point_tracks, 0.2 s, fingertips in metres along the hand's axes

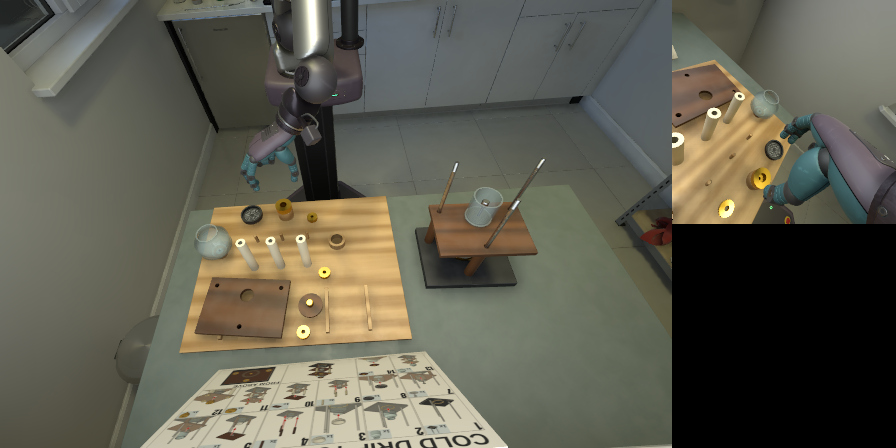R -138 -98 677, 3 59 80, -98 18 -10, 71, tips 15 4 124, 24 90 126, 6 90 125, -10 40 66, -21 39 59. Base. Camera 662, -5 -58 -82
0: (261.8, 135.1, 0.581)
1: (293.7, 175.9, 0.682)
2: (253.5, 182.7, 0.673)
3 thumb: (0.015, 0.004, 0.124)
4 index: (0.024, 0.090, 0.126)
5 middle: (0.006, 0.090, 0.125)
6 ring: (-0.010, 0.040, 0.066)
7 little: (-0.021, 0.039, 0.059)
base: (0.000, 0.000, 0.000)

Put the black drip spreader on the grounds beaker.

0: (233.9, 145.1, 0.617)
1: (268.6, 183.2, 0.716)
2: (230.6, 187.0, 0.713)
4 index: (0.023, 0.090, 0.125)
